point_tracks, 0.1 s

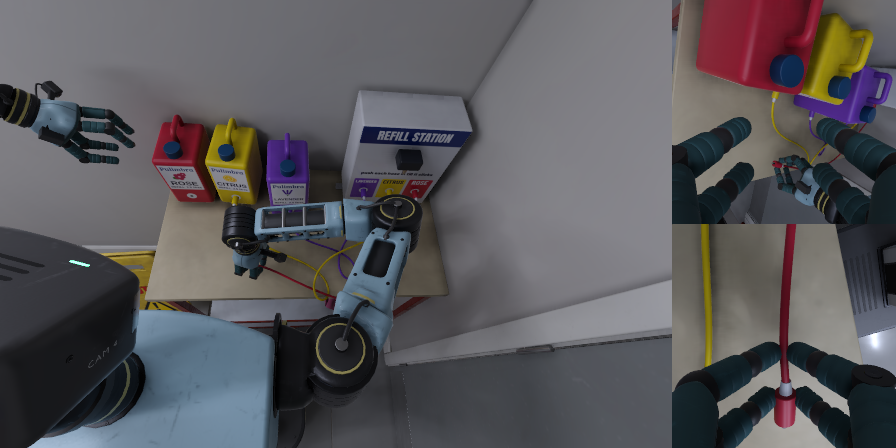R -214 105 797, -11 45 89, -26 85 -46, 2, tips 19 -9 130, 19 9 130, -19 14 131, -19 -12 131. L -457 -167 636, 52 19 83, 80 -47 -38, 44, tips 19 30 131, 19 -30 131, -19 -30 131, -19 30 131. Base. Camera 841, 11 -45 -89
0: (247.0, 245.3, 0.690)
1: (255.4, 258.9, 0.802)
2: (252.1, 266.6, 0.791)
3: (0.019, -0.009, 0.130)
4: (0.019, 0.009, 0.130)
5: (-0.019, 0.014, 0.131)
6: (-0.019, -0.012, 0.131)
10: (42.6, 115.7, 0.536)
11: (126.0, 134.8, 0.624)
12: (110.3, 152.0, 0.649)
13: (0.019, 0.030, 0.131)
14: (0.019, -0.030, 0.131)
15: (-0.019, -0.030, 0.131)
16: (-0.019, 0.030, 0.131)
base: (0.000, 0.000, 0.000)

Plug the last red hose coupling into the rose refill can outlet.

0: (246.1, 243.7, 0.686)
1: (254.3, 258.2, 0.797)
2: (251.3, 265.1, 0.788)
3: (0.019, 0.012, 0.118)
4: (0.019, -0.020, 0.111)
5: (-0.019, -0.019, 0.111)
6: (-0.019, 0.020, 0.111)
10: (42.7, 115.6, 0.537)
11: (126.1, 134.8, 0.624)
12: (110.3, 152.1, 0.649)
